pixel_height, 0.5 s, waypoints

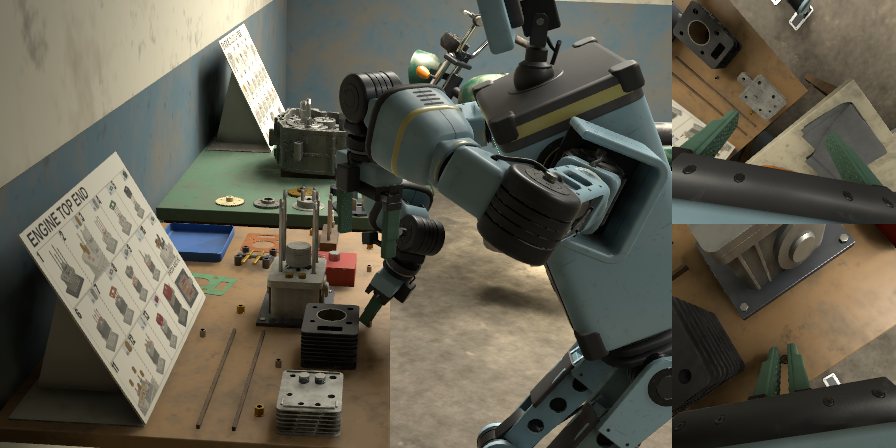R 85 736 1618, -42 89 20, 43 0 90, 10. L 58 445 1259, 0 100 0, 51 0 -86, 110. Base. Camera 760, 1 32 95, 100 -3 0

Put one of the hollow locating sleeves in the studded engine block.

R346224202500539500490 L365236315 B500500500
